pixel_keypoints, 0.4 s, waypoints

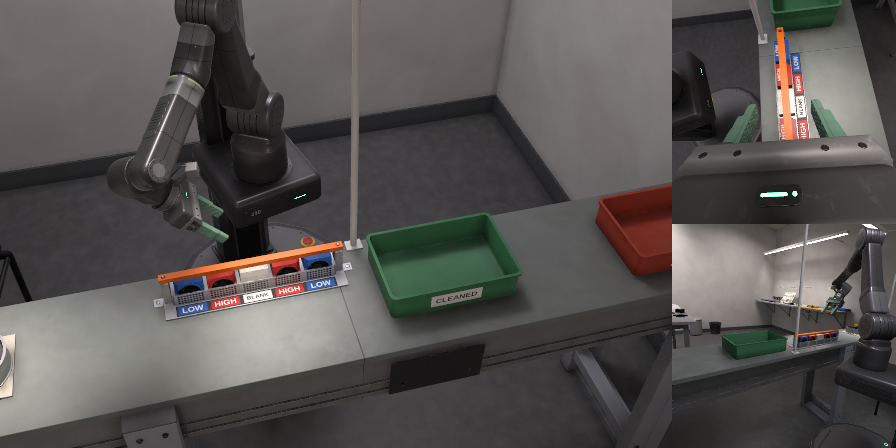R -249 0 1654, 67 41 62, 24 67 -70, 70. Base. Camera 2097, -1 -72 -69

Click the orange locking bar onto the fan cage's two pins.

done
